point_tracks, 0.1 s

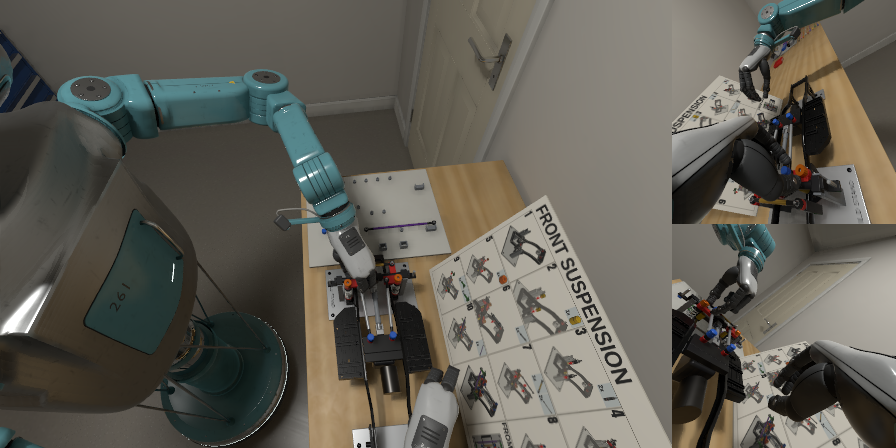R 159 254 526, 41 8 91, 28 -96 -4, 12, tips 15 33 124, 21 60 125, 4 60 125. L 38 111 663, 8 57 81, -60 -63 50, 10, tips 15 -28 124, 15 -63 125, 6 -44 74. Base. Camera 732, -6 -55 -83
0: (424.8, 422.8, 0.417)
1: (435.1, 397.6, 0.527)
2: (441.2, 378.1, 0.525)
3: (0.015, 0.033, 0.124)
4: (0.021, 0.060, 0.125)
5: (0.004, 0.060, 0.125)
10: (351.9, 248.2, 0.565)
11: (349.6, 274.5, 0.671)
12: (359.3, 285.5, 0.655)
13: (0.015, -0.028, 0.124)
14: (0.015, -0.063, 0.125)
15: (0.006, -0.044, 0.074)
base: (0.000, 0.000, 0.000)

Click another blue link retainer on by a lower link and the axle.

0: (425.1, 422.9, 0.417)
1: (435.3, 397.7, 0.527)
2: (441.4, 378.3, 0.526)
4: (0.022, 0.060, 0.125)
10: (352.2, 248.6, 0.566)
11: (349.9, 274.9, 0.671)
12: (359.4, 285.7, 0.656)
13: (0.015, -0.032, 0.125)
14: (0.014, -0.067, 0.126)
